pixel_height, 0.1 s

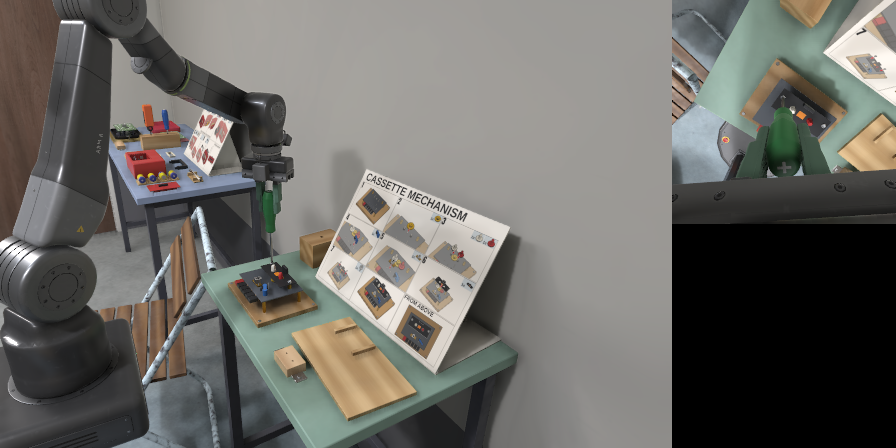R -149 392 1005, 1 100 -1, 95 -1 -31, 27. Camera 607, 1 40 92, 100 -2 0

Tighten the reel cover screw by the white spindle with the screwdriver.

R269207212500506500489
